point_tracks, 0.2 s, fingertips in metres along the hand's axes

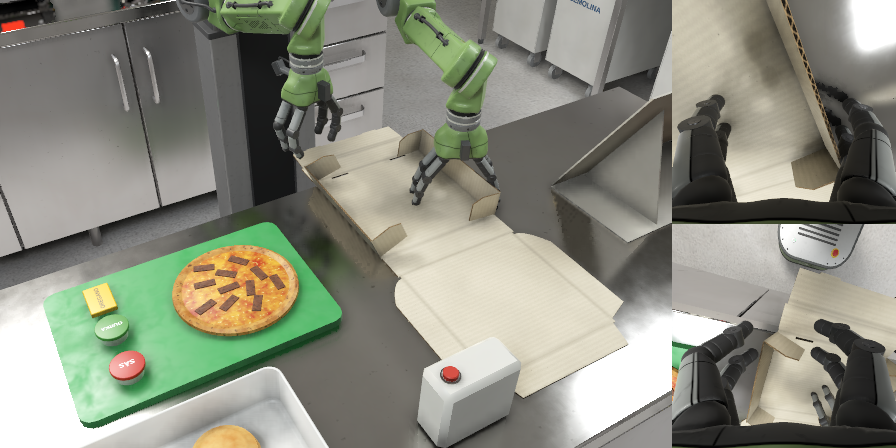R -51 -161 1294, 0 78 63, 70 -45 55, 67, tips 19 -42 146, 18 42 147, -18 41 147, -18 -41 147. L 224 -60 1281, 2 78 63, 100 -3 1, 126, tips 18 74 146, 18 -74 147, -18 -74 147, -18 74 147. Base. Camera 780, 0 -77 -63
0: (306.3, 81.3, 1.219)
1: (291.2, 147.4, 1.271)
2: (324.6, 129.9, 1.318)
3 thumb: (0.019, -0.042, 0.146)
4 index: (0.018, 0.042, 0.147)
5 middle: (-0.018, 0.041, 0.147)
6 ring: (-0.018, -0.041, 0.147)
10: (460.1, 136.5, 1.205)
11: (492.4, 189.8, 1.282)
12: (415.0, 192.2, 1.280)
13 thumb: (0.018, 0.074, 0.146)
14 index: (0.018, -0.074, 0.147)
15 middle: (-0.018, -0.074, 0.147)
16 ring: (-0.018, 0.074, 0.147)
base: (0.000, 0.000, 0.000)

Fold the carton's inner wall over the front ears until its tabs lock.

0: (303.6, 77.5, 1.228)
1: (291.0, 144.8, 1.276)
2: (319.8, 124.5, 1.332)
3 thumb: (0.019, -0.043, 0.146)
4 index: (0.018, 0.043, 0.147)
5 middle: (-0.018, 0.043, 0.147)
6 ring: (-0.018, -0.043, 0.147)
10: (458.2, 139.0, 1.209)
11: (489.6, 191.1, 1.285)
12: (417.2, 194.9, 1.285)
14 index: (0.018, -0.070, 0.148)
15 middle: (-0.018, -0.070, 0.148)
16 ring: (-0.018, 0.072, 0.147)
